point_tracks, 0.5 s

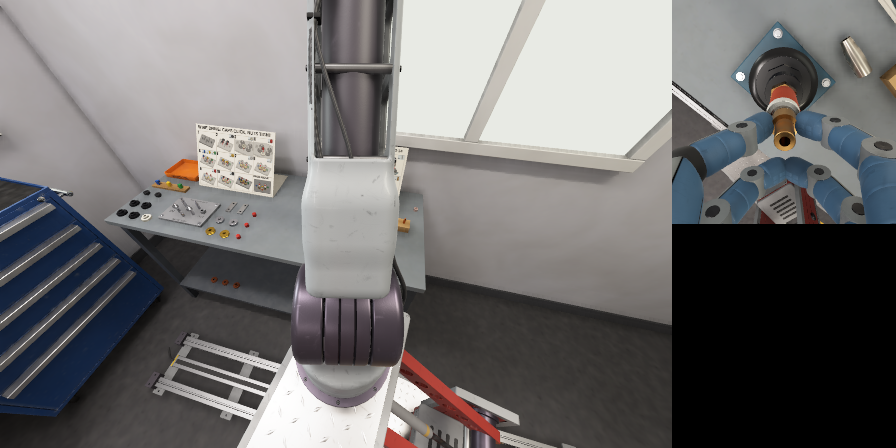R 23 -65 759, 0 68 73, 86 -38 35, 12, tips 18 -13 147, 18 15 146, -18 6 146, -18 -4 146. Base. Camera 1518, 0 -69 -72
0: (342.8, 173.8, 0.671)
1: (337.9, 205.3, 0.753)
2: (345.9, 202.1, 0.765)
3: (0.018, -0.013, 0.147)
4: (0.018, 0.015, 0.146)
5: (-0.018, 0.006, 0.146)
6: (-0.018, -0.004, 0.146)
base: (0.000, 0.000, 0.000)

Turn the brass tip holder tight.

0: (336.4, 173.5, 0.673)
1: (333.9, 202.3, 0.764)
2: (338.6, 204.7, 0.756)
3: (0.018, 0.004, 0.139)
4: (0.017, -0.010, 0.133)
5: (-0.018, -0.016, 0.134)
6: (-0.018, 0.017, 0.133)
